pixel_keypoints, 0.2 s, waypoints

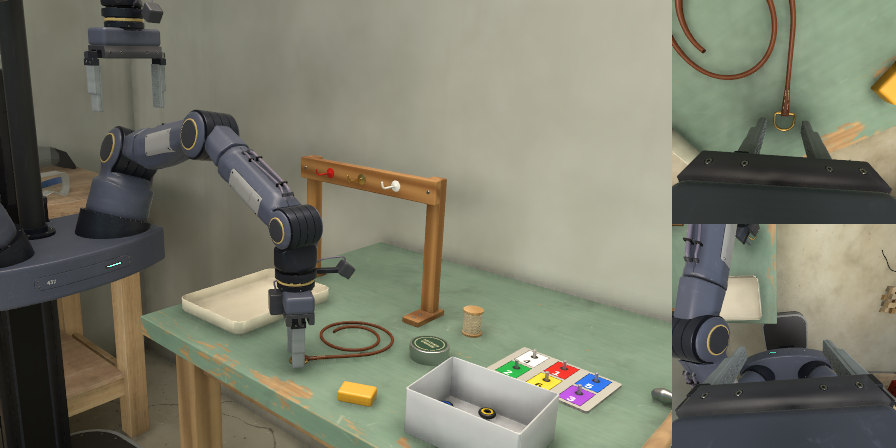R -352 -207 1093, -2 96 26, -61 20 -77, 110. L -69 220 1103, -2 97 26, 19 26 -95, 49. Camera 523, 2 -96 -26

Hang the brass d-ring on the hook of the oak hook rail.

R289208500 L459596501
